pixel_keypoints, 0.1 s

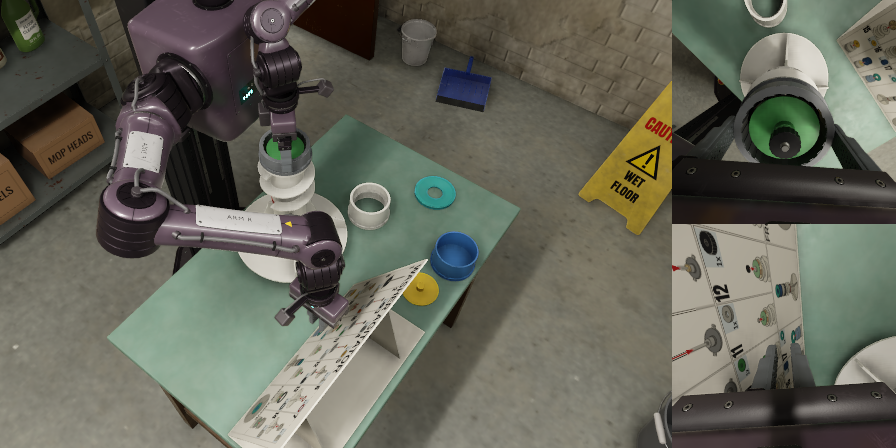R -35 198 1137, -2 58 81, -78 -52 35, 15. L -107 -162 1167, -2 58 82, 13 81 -57, 105. Base. Camera 1915, 2 -58 -82

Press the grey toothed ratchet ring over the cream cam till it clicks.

R482601500 L445323506451418507446358503
